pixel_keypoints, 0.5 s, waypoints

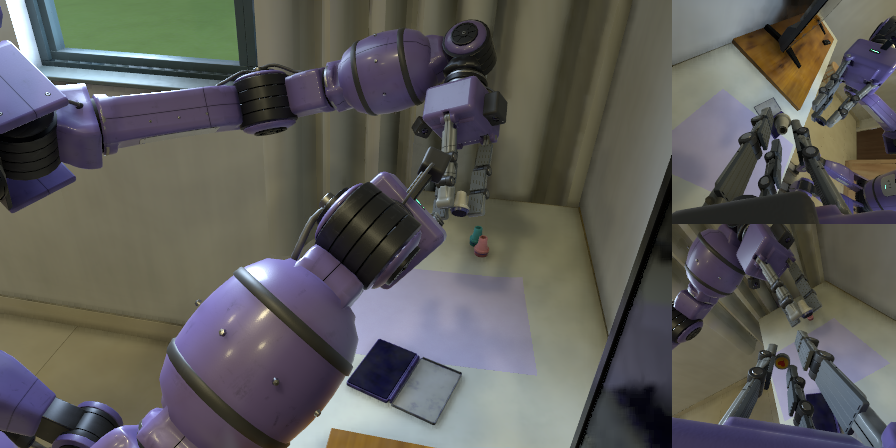R 84 1 723, 23 -4 97, 65 75 -13, 22. L 157 -34 798, -18 92 -36, -61 -39 -69, 23. Camera 608, 0 -84 -55

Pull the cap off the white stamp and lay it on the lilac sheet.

R529494641532541612551563601 L634387525622509603631505600
